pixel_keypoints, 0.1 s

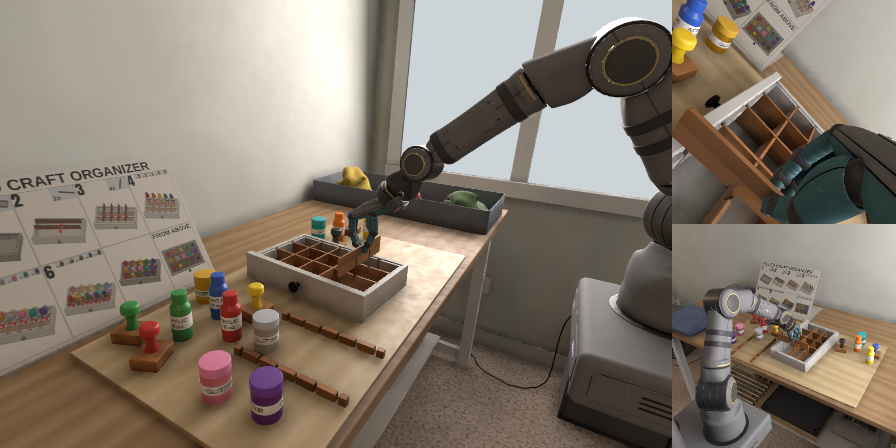R 54 49 802, -4 95 32, -81 -21 54, 0, tips 12 33 104, 17 44 104, 3 45 105. Base. Camera 421, 4 -95 -32

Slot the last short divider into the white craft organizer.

R529450523530534520520530524t501515494i499490495m500496498 B500500500
